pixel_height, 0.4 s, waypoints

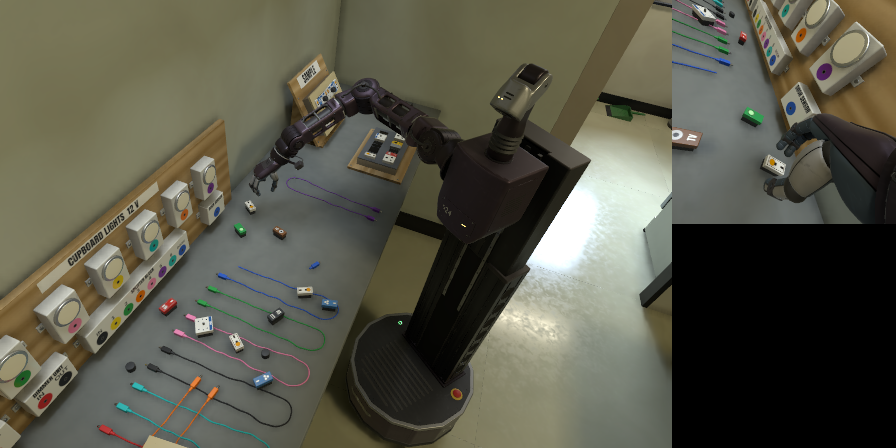R -141 915 1072, 0 100 0, -92 1 -40, 36, tips 12 15 104, 20 64 105, 5 64 105, -8 34 55, -18 33 50. Base. Camera 1026, 7 70 71, 99 -10 0

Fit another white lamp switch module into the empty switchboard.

R249193083499470500501t500500500i500500500m500500500r500500500l500500500 B500500500
